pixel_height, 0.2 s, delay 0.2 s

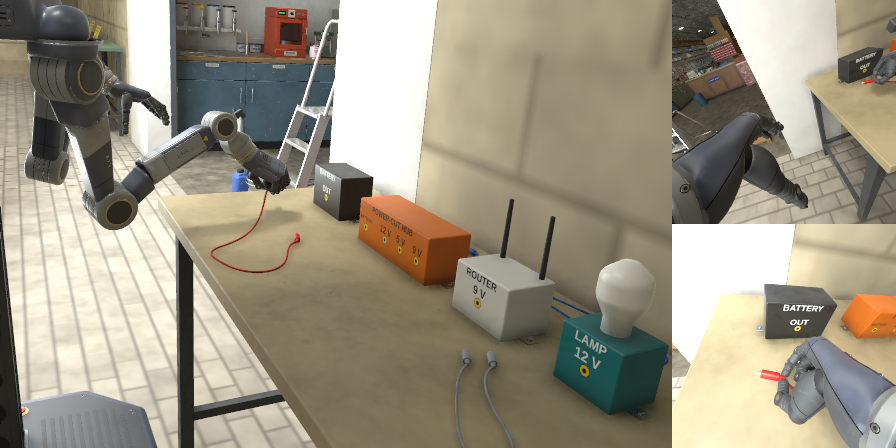R -135 452 1571, 1 89 45, 100 0 -3, 0, tips 17 36 106, 19 55 108, 6 44 67, -10 41 60, -22 40 55. L -514 348 1795, 34 92 -19, -84 21 -50, 96, tips 15 12 123, 21 -106 124, 4 -106 125, -13 -107 122, -28 -104 102. Base. Camera 499, 2 32 95, 100 -7 0

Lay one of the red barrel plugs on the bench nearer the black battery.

R272190050500522503500t501503499i501497499m500501500r500500499l501500499 L145124151
